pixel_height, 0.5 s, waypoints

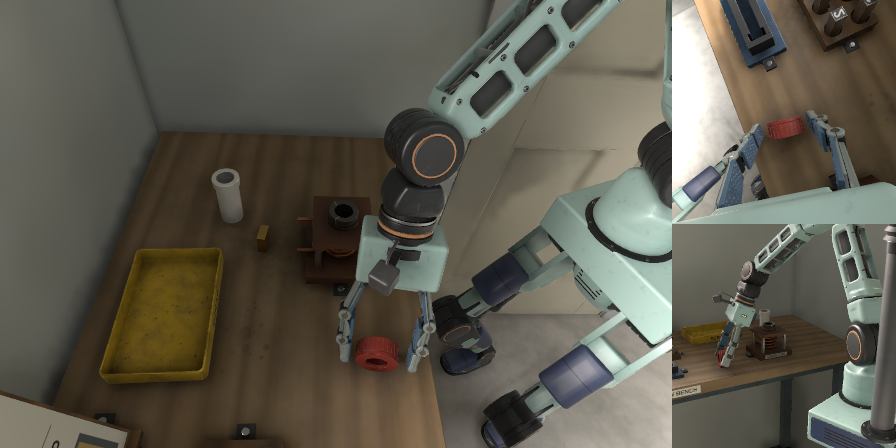R 91 521 230, -5 93 -38, -99 0 14, 76. Camera 561, 5 76 65, 100 -6 0

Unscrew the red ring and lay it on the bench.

R379354043545501494500
